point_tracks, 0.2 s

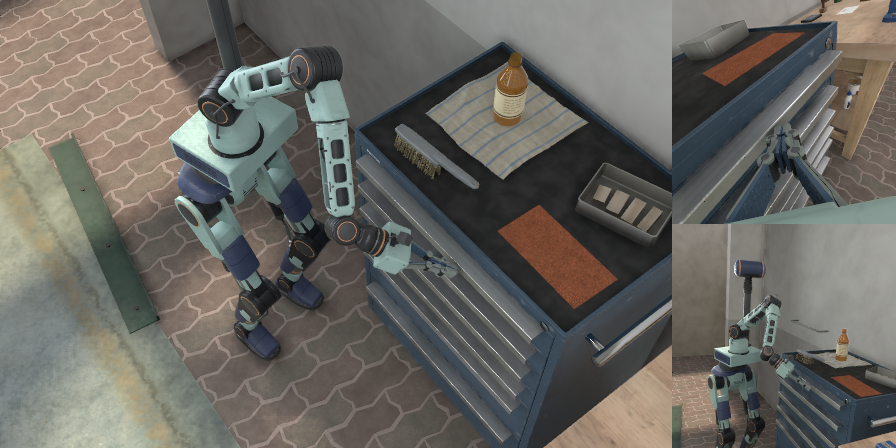R 260 106 1850, 88 34 33, -11 83 -55, 0. Camera 2607, -7 -57 -82
0: (403.4, 251.7, 1.810)
1: (447.7, 265.0, 1.856)
2: (447.5, 272.4, 1.845)

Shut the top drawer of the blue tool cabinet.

0: (405.2, 250.6, 1.811)
1: (449.5, 263.4, 1.857)
2: (449.3, 270.9, 1.846)
